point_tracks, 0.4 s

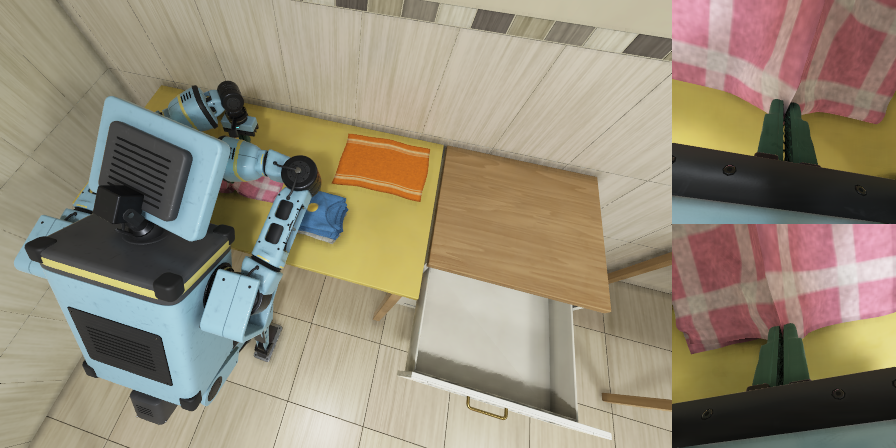R -372 -156 1049, 9 16 98, 98 18 -12, 2. L -333 -296 1117, -2 49 87, -98 -19 9, 4. Base. Camera 1787, -1 -43 -90
0: (212.3, 166.7, 0.931)
1: (226.0, 178.1, 1.050)
2: (232.0, 179.1, 1.047)
10: (237.2, 118.1, 1.012)
11: (242.8, 143.2, 1.118)
12: (248.9, 144.3, 1.115)
base: (0.000, 0.000, 0.000)

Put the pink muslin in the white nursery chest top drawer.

0: (216.0, 172.5, 0.959)
1: (229.3, 183.1, 1.078)
2: (234.5, 184.0, 1.076)
10: (240.0, 124.8, 1.041)
11: (245.7, 148.8, 1.146)
12: (250.6, 149.7, 1.144)
